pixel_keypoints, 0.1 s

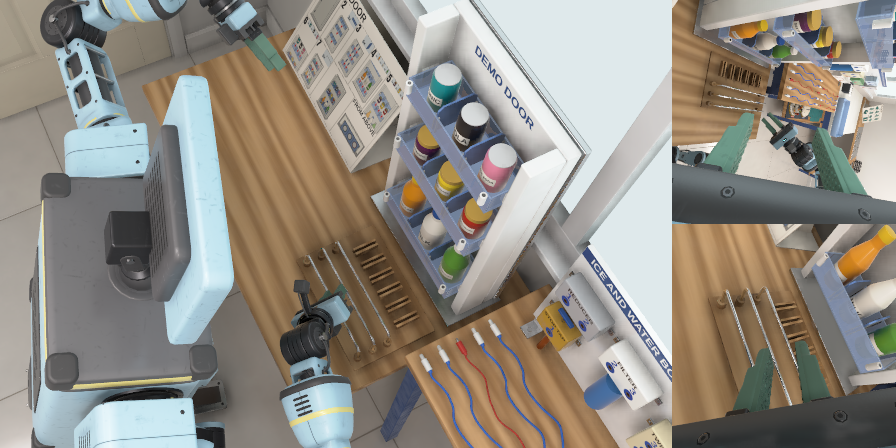R -3 146 1624, 27 -37 89, 80 -43 -42, 24. L -118 -304 1472, 60 72 35, 31 19 -93, 59. Base. Camera 1712, 4 -43 -90

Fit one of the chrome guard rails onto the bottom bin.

R476650530484618529498603529 L396183500 B500500500
